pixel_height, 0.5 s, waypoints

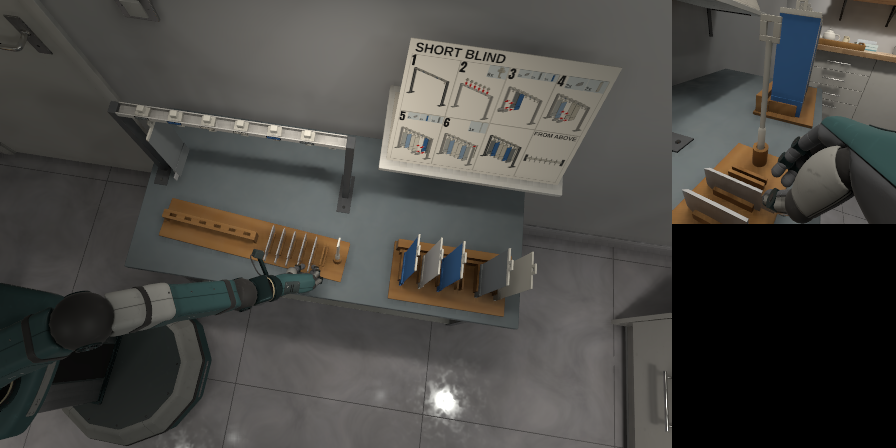R -62 1241 223, 16 84 52, 97 -4 -25, 14, tips 15 32 124, 21 62 125, 4 61 125. Base. Camera 1316, 1 96 27, 100 -1 0

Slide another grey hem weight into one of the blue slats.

R308267038500499500501t500500500i500500500m500501501 B500500500
